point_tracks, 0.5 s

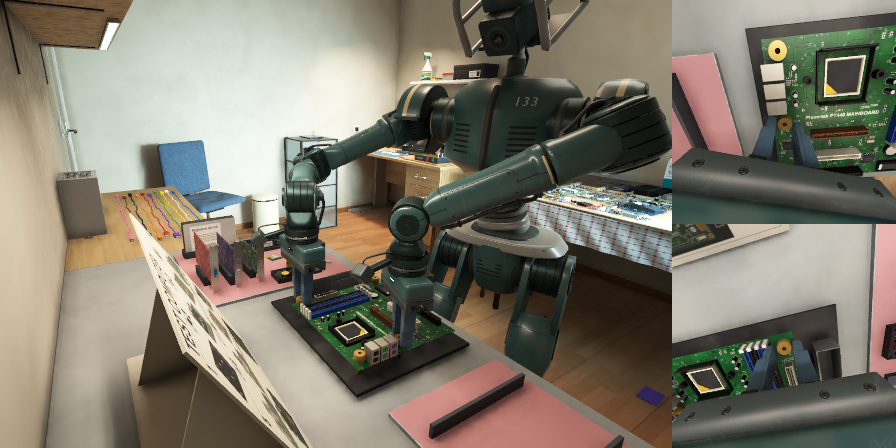R -68 147 800, -1 95 30, -51 -26 82, 26. L 115 190 671, 0 95 31, -23 -30 92, 23. Base. Camera 443, 1 -95 -31
0: (300.8, 239.5, 0.764)
1: (306.9, 298.8, 0.781)
2: (297.0, 289.6, 0.819)
10: (405.5, 269.4, 0.634)
11: (396.7, 325.9, 0.691)
12: (406.4, 339.9, 0.651)
base: (0.000, 0.000, 0.000)

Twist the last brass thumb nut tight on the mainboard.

0: (298.6, 239.3, 0.766)
1: (310.1, 293.4, 0.804)
2: (289.4, 293.9, 0.801)
10: (403.2, 268.4, 0.638)
11: (386.6, 330.2, 0.679)
12: (411.5, 332.8, 0.672)
